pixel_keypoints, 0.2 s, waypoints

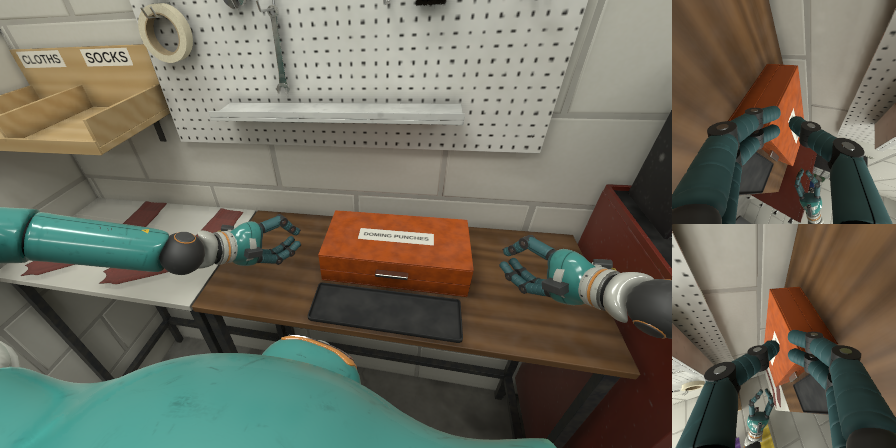R 331 66 648, -34 -17 92, 22 94 25, 8, tips 0 -14 145, 12 12 147, -12 12 147. L -95 29 747, 71 -9 70, 24 -90 -35, 9, tips 0 14 146, 12 -12 147, -12 -12 147. Base. Camera 596, -7 -79 -61

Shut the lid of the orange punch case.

R749576432681530441682560446t500493500i500506500m500507500 L397521448452498451448523456t500507500i500493500m500493500
